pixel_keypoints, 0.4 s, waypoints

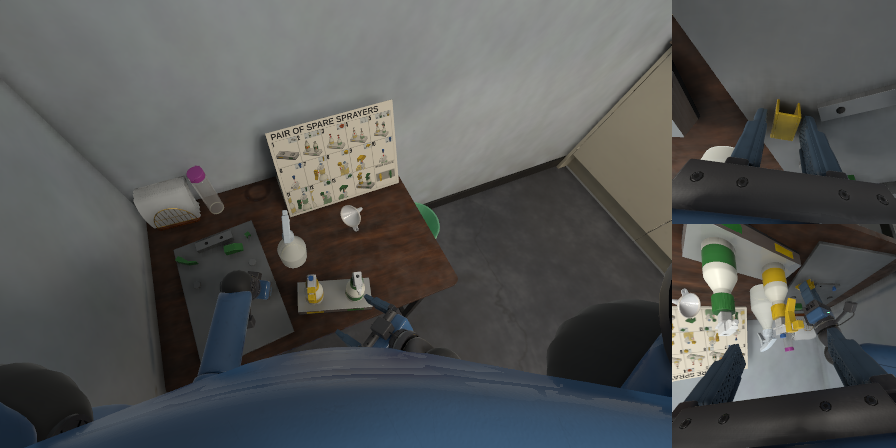R 47 215 740, -64 -20 74, -64 68 -36, 94. L -227 201 978, 2 25 97, -99 -9 5, 38. Base. Camera 990, 0 -47 -88

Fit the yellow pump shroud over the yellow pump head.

R560675500 L415594505 B500500500
